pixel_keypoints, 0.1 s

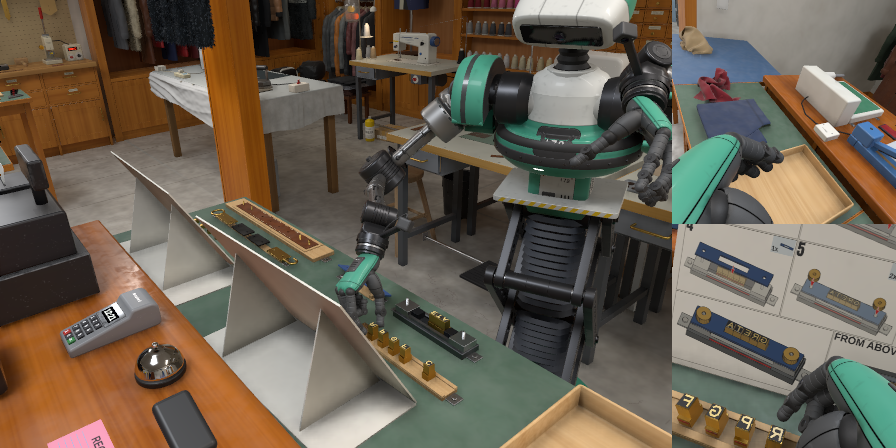R 68 196 1052, 30 95 3, -82 27 -51, 14, tips 15 26 124, 15 68 125, 6 43 74, -10 40 66, -21 40 59. L 385 -72 764, -69 72 3, -38 -40 83, 96, tips 15 12 123, 21 -106 124, 4 -106 125, -13 -107 122, -28 -104 102. Camera 1499, -5 -91 -42

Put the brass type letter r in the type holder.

R517561500539645499529652502t500506500i500496500m500500500r500500499l499500500 L830330500
